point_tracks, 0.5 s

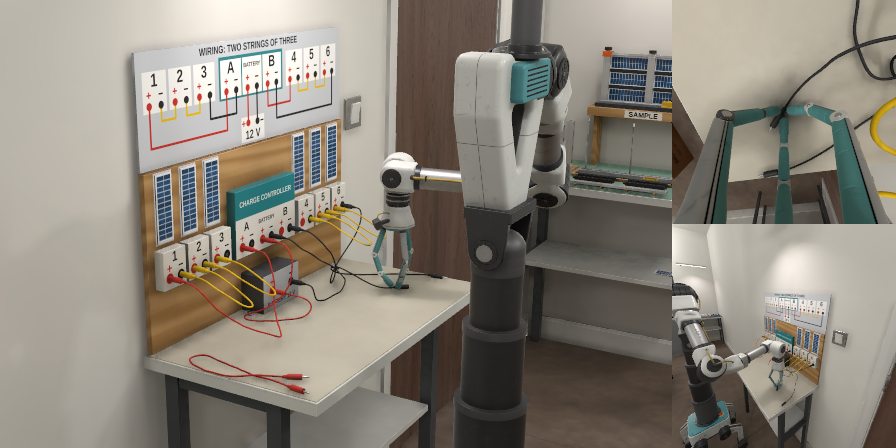R 151 147 2455, 0 96 27, -33 -25 91, 12, tips 0 -13 200, 11 6 199, -10 6 199. Base. Camera 1631, 0 -96 -27
0: (396.0, 235.8, 2.423)
1: (397.5, 283.5, 2.441)
2: (392.6, 279.7, 2.469)
3: (0.000, -0.013, 0.200)
4: (0.011, 0.006, 0.199)
5: (-0.010, 0.006, 0.199)
base: (0.000, 0.000, 0.000)

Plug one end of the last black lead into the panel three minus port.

0: (396.2, 238.9, 2.425)
1: (397.4, 286.4, 2.444)
2: (392.9, 282.8, 2.470)
4: (0.007, 0.004, 0.199)
5: (-0.011, 0.006, 0.199)
